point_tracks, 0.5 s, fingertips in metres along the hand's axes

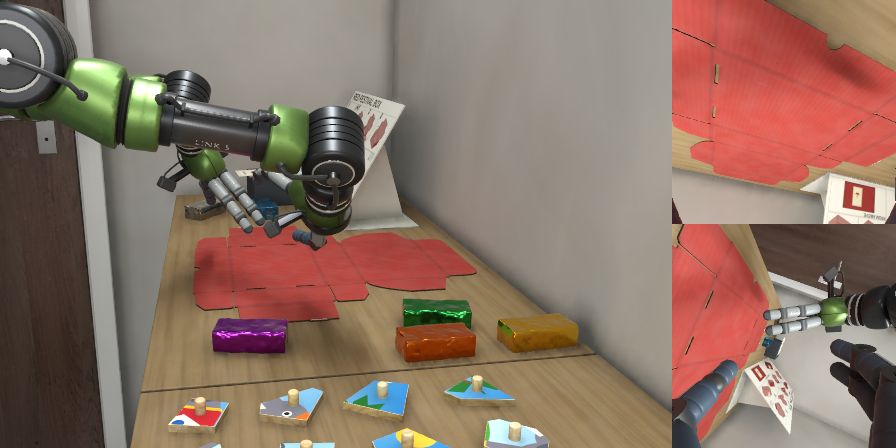R -78 -27 1002, -48 0 88, -46 -85 -25, 85, tips 0 -52 145, 12 51 147, -12 51 147. L -175 -12 1174, 39 82 42, -48 -21 85, 126, tips 0 103 127, 12 -102 129, -12 -102 129. Base. Camera 394, 0 -97 -26
0: (319.7, 202.6, 0.897)
1: (299.1, 235.2, 1.015)
2: (264.6, 173.4, 0.989)
3 thumb: (0.000, -0.052, 0.145)
4 index: (0.012, 0.051, 0.147)
5 middle: (-0.012, 0.051, 0.147)
10: (200.2, 156.2, 1.123)
11: (218.8, 208.2, 1.236)
12: (249.2, 225.3, 1.111)
13 thumb: (0.000, 0.103, 0.127)
14 index: (0.012, -0.102, 0.129)
15 middle: (-0.012, -0.102, 0.129)
base: (0.000, 0.000, 0.000)

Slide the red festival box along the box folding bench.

0: (319.4, 202.2, 0.899)
1: (298.9, 234.7, 1.017)
2: (264.4, 173.0, 0.991)
4 index: (0.012, 0.051, 0.146)
5 middle: (-0.012, 0.051, 0.146)
10: (199.9, 156.1, 1.124)
11: (218.5, 208.0, 1.237)
12: (248.8, 225.1, 1.113)
13 thumb: (0.000, 0.102, 0.126)
14 index: (0.012, -0.102, 0.128)
15 middle: (-0.012, -0.102, 0.128)
base: (0.031, 0.083, -0.125)
